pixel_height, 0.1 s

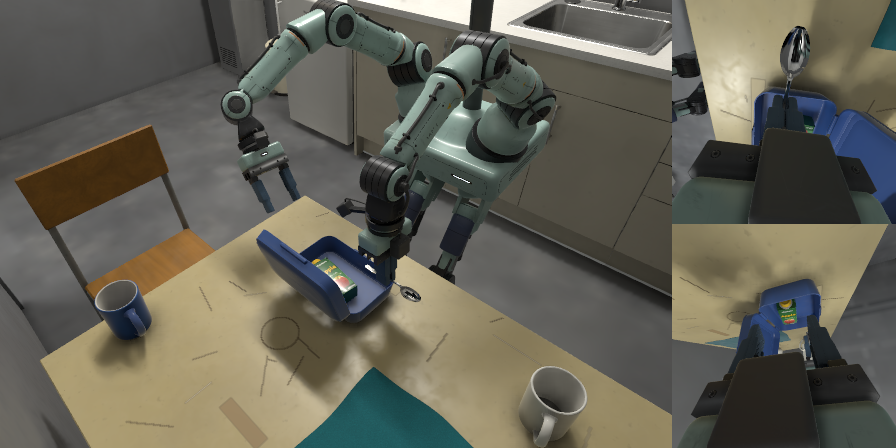R -141 606 775, 40 77 -50, 79 0 62, 58. L 75 650 587, 4 100 -5, -73 0 -68, 6. Camera 739, -2 66 75, 100 3 0

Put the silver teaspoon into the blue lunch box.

R281200133 L363256088500498500494
